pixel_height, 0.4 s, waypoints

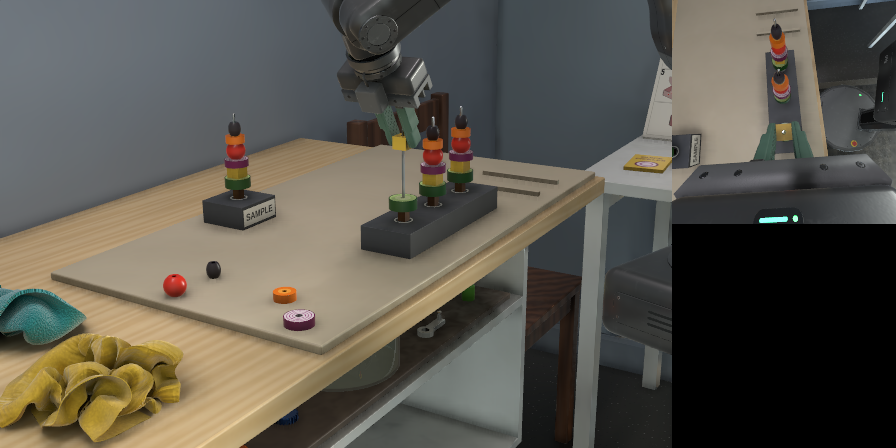R 83 291 1279, 28 87 41, 82 0 -57, 21. Base. Camera 461, -1 31 95, 100 3 0

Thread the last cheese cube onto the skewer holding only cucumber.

R402178108500500500499 B500500500
